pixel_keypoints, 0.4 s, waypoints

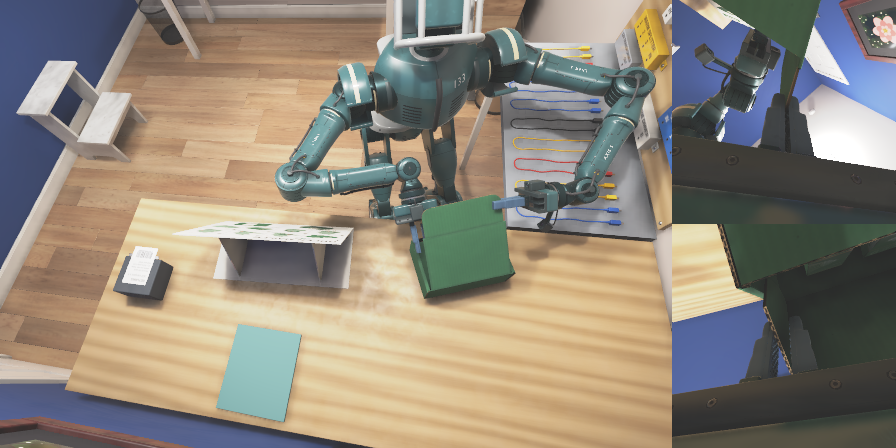R 229 62 948, 20 98 3, 97 -20 -11, 13. L 398 -48 888, -99 15 1, 3 24 -97, 2. Base. Camera 1035, -11 -40 -91

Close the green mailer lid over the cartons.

R575463496576532497591528497 L706459501659471505657469496 B500500500
